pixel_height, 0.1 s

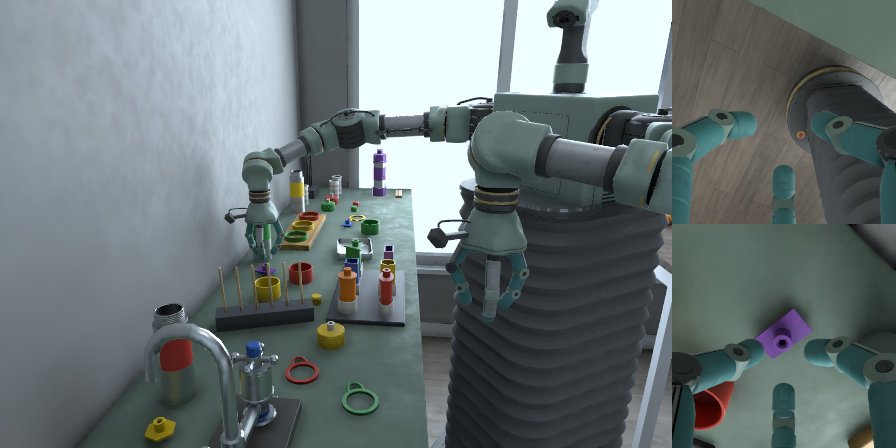R -211 479 1230, 1 100 1, 3 -1 100, 35, tips 0 -25 147, 22 13 146, -22 12 147. L 222 335 633, 0 100 -1, -74 0 68, 46, tips 0 31 146, 27 -16 146, -27 -16 146. Base. Camera 546, -1 31 95, 100 2 0

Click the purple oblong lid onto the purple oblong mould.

R263252062500500501499t500500500i500499500m501500500 L485302211500500500499t500499500i500500500m500500500 B500500500
